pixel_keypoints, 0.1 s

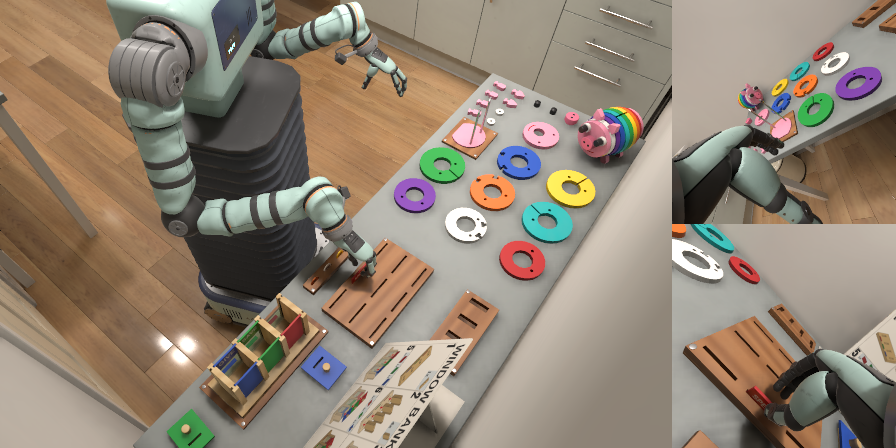R 55 94 1112, 2 57 82, 77 51 -38, 16, tips 13 25 104, 18 53 105, 4 53 106. L 123 -356 1319, 3 57 82, -96 -21 18, 81, tips 13 10 103, 18 -89 104, 3 -90 105. Base. Camera 1023, -3 -57 -82

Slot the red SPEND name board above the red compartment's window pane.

R524525514515561514530576512t500500500i500500500m500499500 L548240500 B500500500
